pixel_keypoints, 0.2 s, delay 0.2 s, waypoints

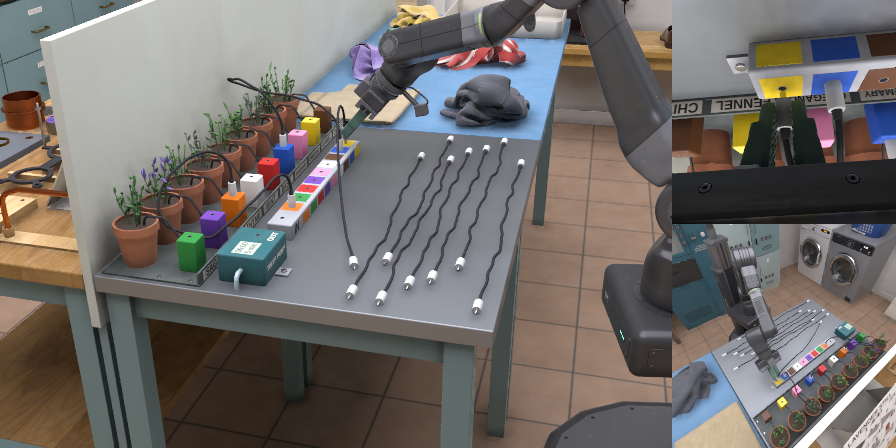R 28 -200 1750, -59 63 51, -29 42 -86, 12. Base. Camera 640, -3 -90 -43

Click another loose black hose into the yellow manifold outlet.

R547305502513361500511366505 B500500500
